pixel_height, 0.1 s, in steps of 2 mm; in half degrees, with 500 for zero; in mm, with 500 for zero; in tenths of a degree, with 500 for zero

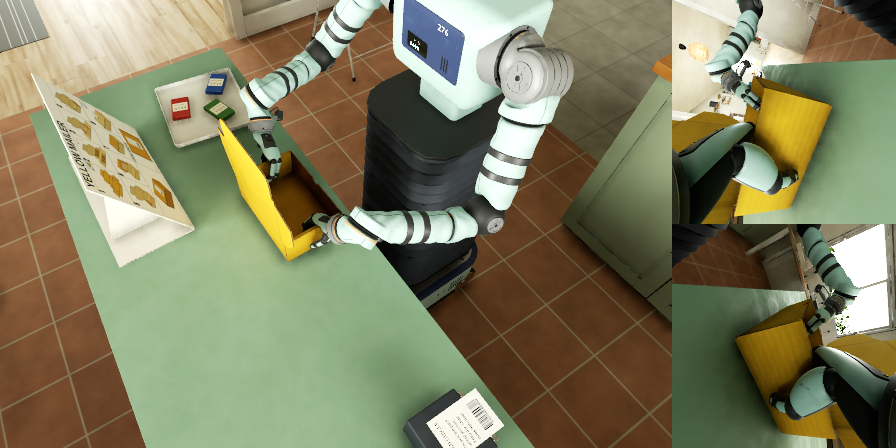R -192 930 785, -30 90 -33, 56 -11 -82, 6, tips 13 31 103, 18 50 104, 3 51 104. L -66 931 583, -43 89 -15, 49 9 -87, 6, tips 12 -32 103, 18 -50 105, 4 -50 105. Base. Camera 1775, -1 83 56, 100 1 0

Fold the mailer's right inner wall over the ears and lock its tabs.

R265175423501501502494t501506498i500497499m501497499 L311241422500500500495t500492497i500504499m500501500 B500500500
